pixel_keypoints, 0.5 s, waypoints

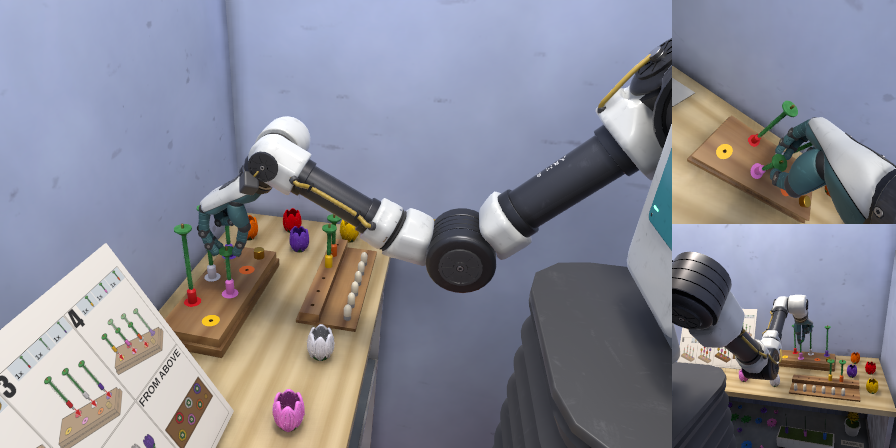R -191 40 884, -3 88 48, -97 -13 19, 22, tips 17 27 124, 24 64 126, 6 64 125, -10 41 62, -21 39 56. Base. Camera 597, 3 -88 -48

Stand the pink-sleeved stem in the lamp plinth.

R385438498405537497374530500t498492500i501510500m500509500r500500502l500500502 B500499500
